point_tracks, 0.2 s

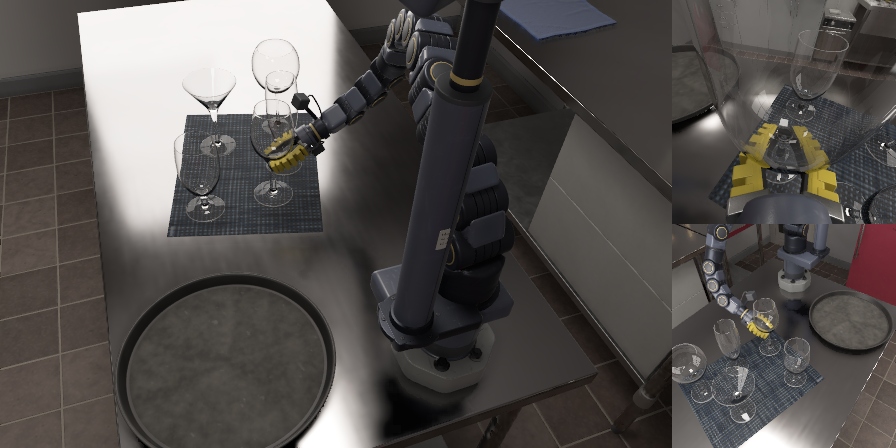R -119 -124 1117, -83 56 1, -44 -65 61, 10. Camera 846, 4 -69 -72
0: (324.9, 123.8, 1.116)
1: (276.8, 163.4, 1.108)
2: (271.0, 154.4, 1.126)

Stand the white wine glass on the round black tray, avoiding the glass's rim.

0: (320.4, 127.7, 1.096)
1: (270.8, 166.9, 1.090)
2: (266.7, 160.8, 1.103)
